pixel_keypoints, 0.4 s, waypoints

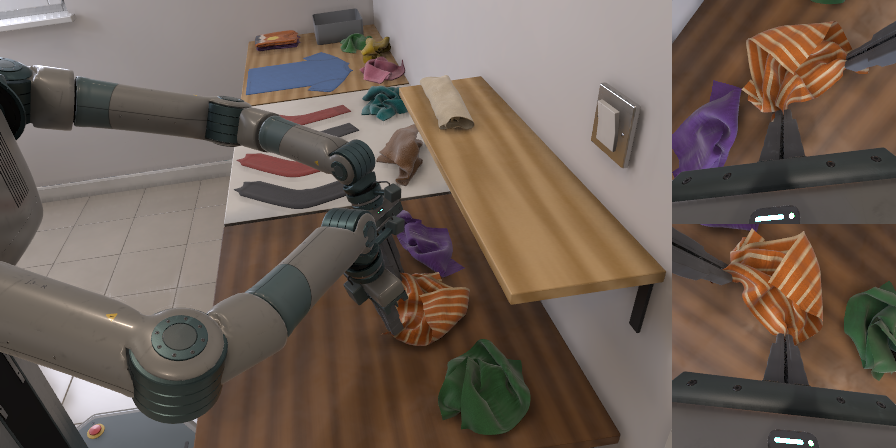R 107 188 1012, 34 68 65, 53 43 -73, 2. L 126 105 1130, 37 86 34, -62 50 -61, 2. Base. Camera 1528, -11 -82 -56

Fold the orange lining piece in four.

R515564464529618472540629470 L509463493527543495531537491 B500500500
